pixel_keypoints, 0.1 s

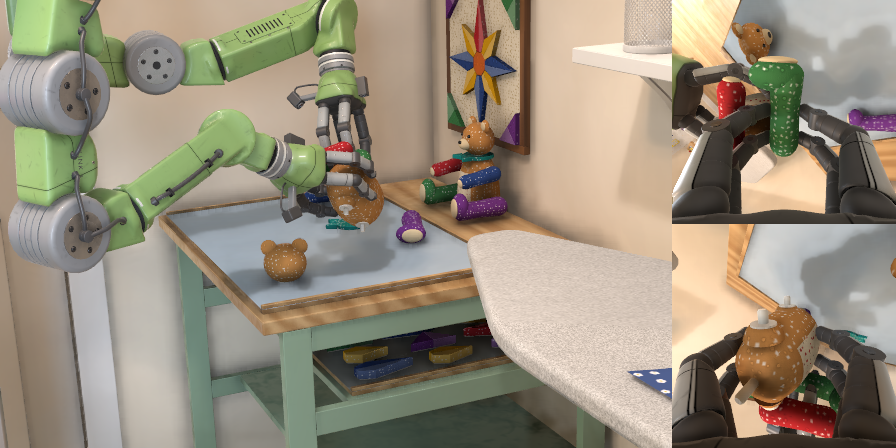R 22 -50 1759, 71 29 64, -70 31 64, 65, tips 20 -40 146, 18 41 147, -18 43 146, -18 -41 146. L 18 -101 1818, 11 97 -21, 38 16 91, 26, tips 18 22 146, 18 -20 146, -18 -20 146, -18 21 146. Base. Camera 577, -4 -96 -28

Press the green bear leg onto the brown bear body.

R457400503528424506497446501t499534491i499448480m499449481r499550482 L502312497513420493506414500t500468483i500543473m500542474r500458475 B500500500
